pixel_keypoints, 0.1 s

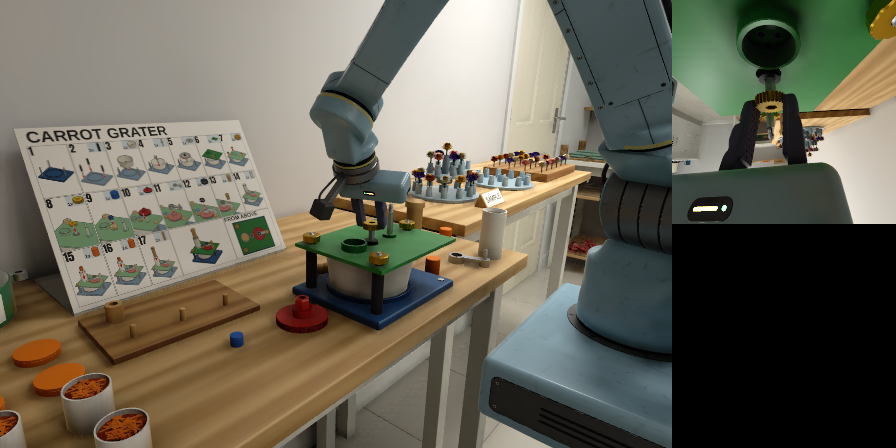R 46 -9 740, 16 76 62, -91 -13 39, 24. Camera 328, 2 -96 -28

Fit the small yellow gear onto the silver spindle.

R517399501537495503517491498
